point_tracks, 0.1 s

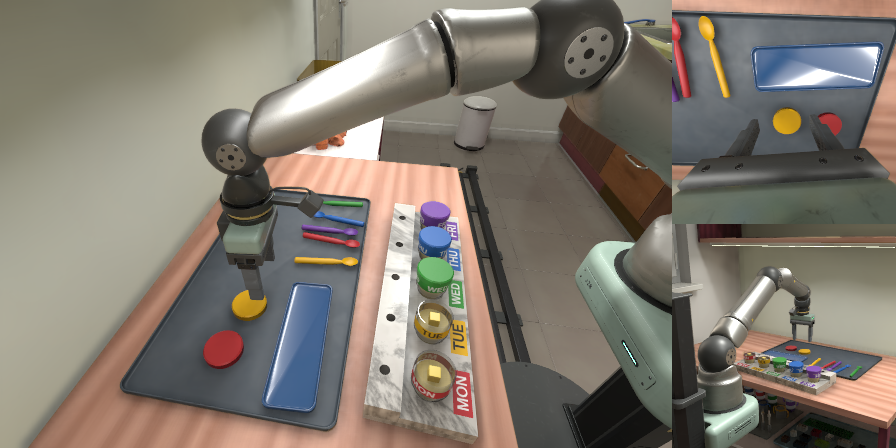R -118 77 539, 0 78 63, -5 63 -77, 72. Base. Camera 491, 1 -77 -63
0: (249.6, 211.6, 0.463)
1: (267.5, 251.3, 0.574)
2: (254.7, 294.2, 0.503)
base: (0.000, 0.000, 0.000)

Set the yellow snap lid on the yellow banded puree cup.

0: (232.9, 228.6, 0.479)
1: (252.9, 264.0, 0.591)
2: (238.6, 307.2, 0.520)
